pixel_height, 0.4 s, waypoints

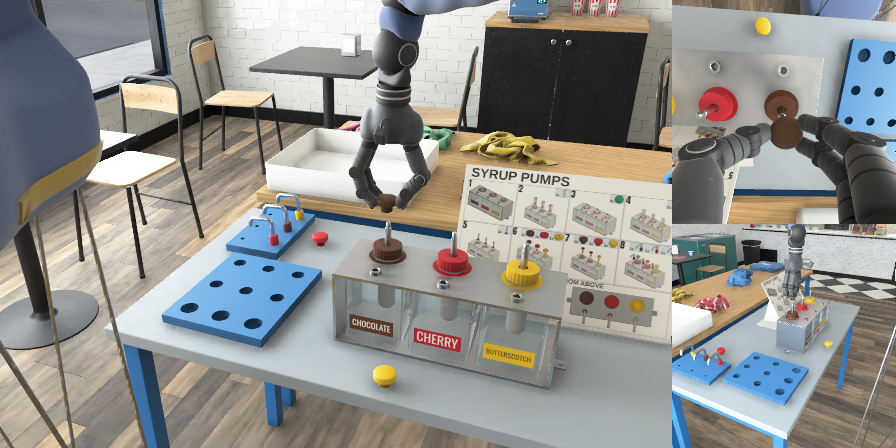R 88 455 1040, -2 100 2, -92 -3 38, 27, tips 0 -25 176, 15 25 177, -15 24 178. Base. Camera 727, -1 44 90, 100 2 0

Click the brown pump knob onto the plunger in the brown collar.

R388201263500500500486t500531486i500476491m500476491 B501500500
